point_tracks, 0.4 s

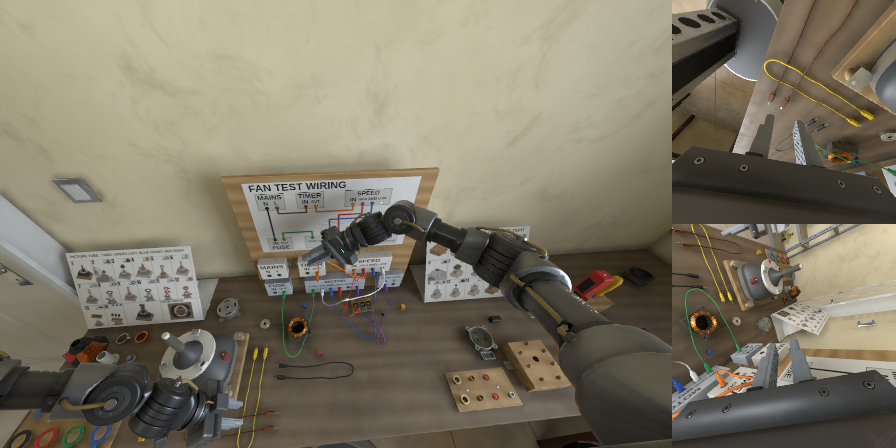R -77 104 648, -87 44 23, -49 -65 -59, 18. L -254 486 574, 42 63 66, -32 -57 75, 28. Base. Camera 864, 0 -75 -67
0: (344.6, 241.3, 0.620)
1: (311.8, 262.3, 0.659)
2: (304.6, 255.1, 0.637)
10: (197.1, 408.9, 0.495)
11: (235.9, 401.9, 0.592)
12: (235.6, 424.5, 0.556)
base: (0.000, 0.000, 0.000)

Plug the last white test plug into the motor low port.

0: (342.7, 237.7, 0.612)
1: (308.6, 258.9, 0.647)
2: (301.8, 249.3, 0.632)
10: (196.9, 409.1, 0.495)
11: (235.8, 402.0, 0.592)
12: (235.5, 424.7, 0.556)
